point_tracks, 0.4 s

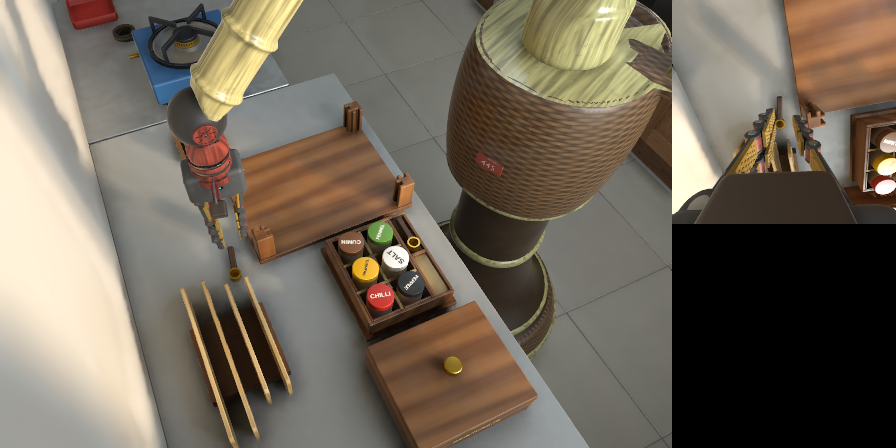R -191 12 992, 1 58 81, 96 -23 16, 28. Base. Camera 917, 0 -58 -82
0: (216.7, 187.3, 0.894)
1: (215.4, 232.7, 0.988)
2: (242.0, 226.4, 0.996)
base: (0.000, 0.000, 0.000)

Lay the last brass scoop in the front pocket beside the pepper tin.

0: (216.3, 205.2, 0.930)
1: (214.6, 247.2, 1.024)
2: (240.3, 241.5, 1.031)
